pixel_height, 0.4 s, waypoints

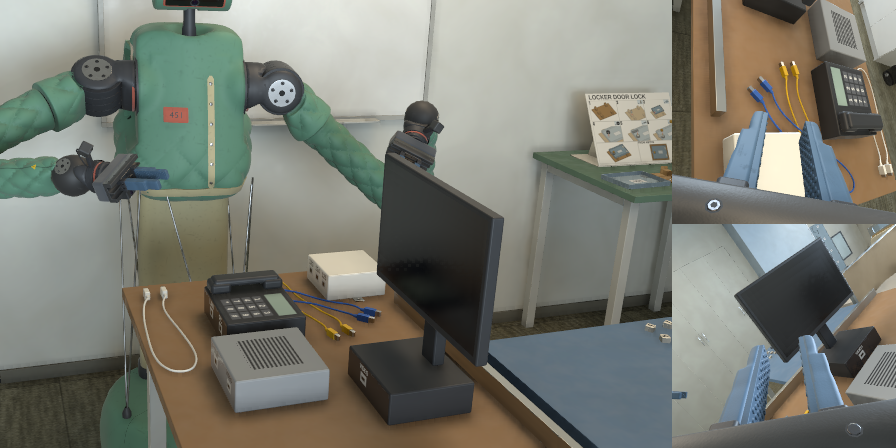R -333 493 1703, 93 -11 -35, -29 37 -88, 25. L 188 556 2009, -24 59 -77, -91 -41 -3, 27. Base. Camera 828, 2 32 95, 100 -5 0

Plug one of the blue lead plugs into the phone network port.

R189197301507472506500 L397198246543479517500 B500500500
